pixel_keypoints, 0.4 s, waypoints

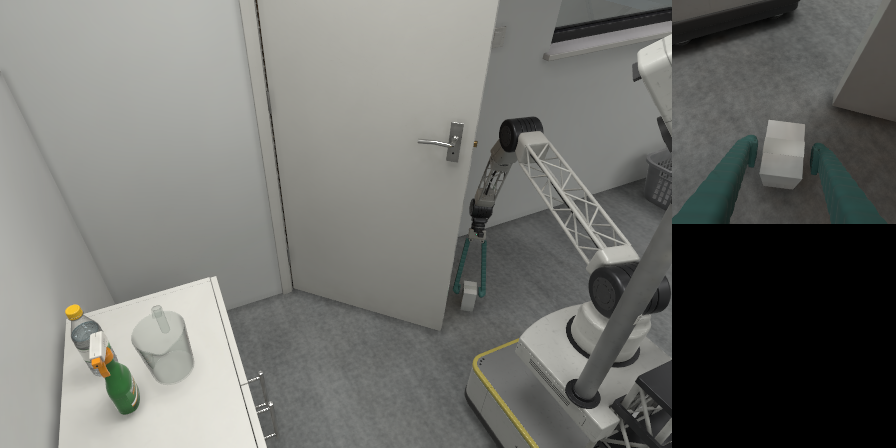R 654 328 2264, -9 98 16, -97 -12 20, 90. Camera 1789, -3 -78 -63

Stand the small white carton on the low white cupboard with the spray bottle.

R634565500641601501621597500
